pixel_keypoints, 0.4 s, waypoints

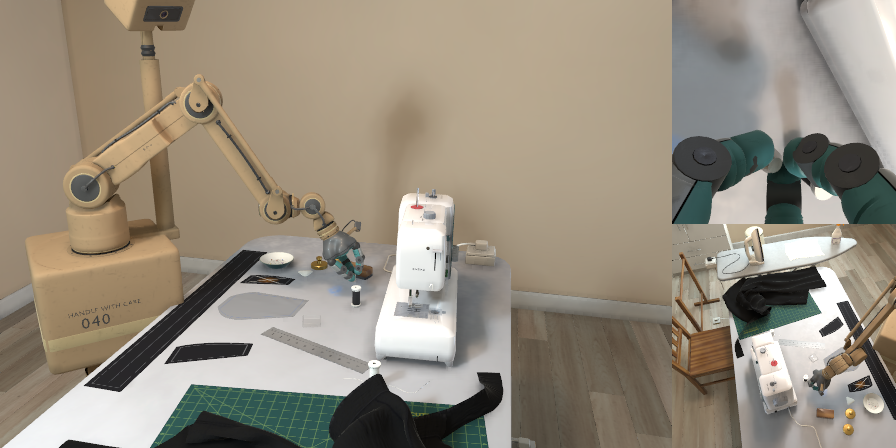R 49 132 1679, 52 84 14, 18 4 -98, 10, tips 0 -18 119, 10 6 116, -15 9 123. Camera 732, -1 -95 -32

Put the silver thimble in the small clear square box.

R474521461496577457498579462t500504498i500500500m507494495
